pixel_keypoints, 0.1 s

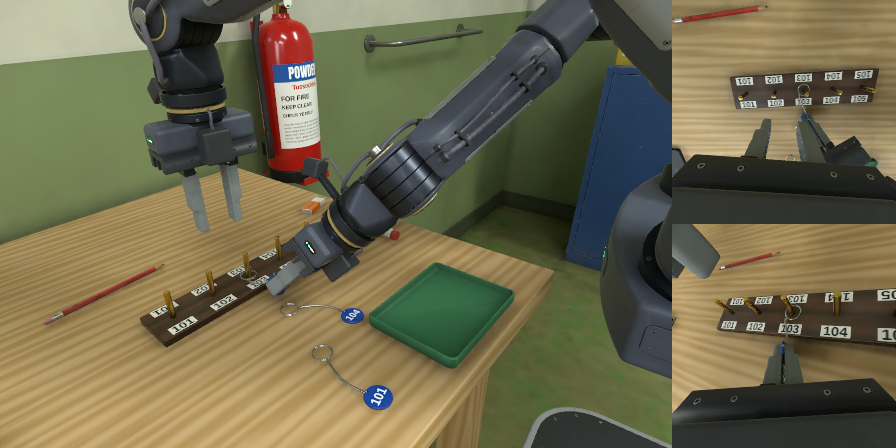R -78 82 576, -68 59 42, 43 -14 89, 2. L -146 -11 522, 5 89 45, 78 -32 54, 33. Camera 351, -5 -89 -45

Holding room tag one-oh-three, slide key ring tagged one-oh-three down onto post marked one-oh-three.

R502512500433594481451581518 L363341500
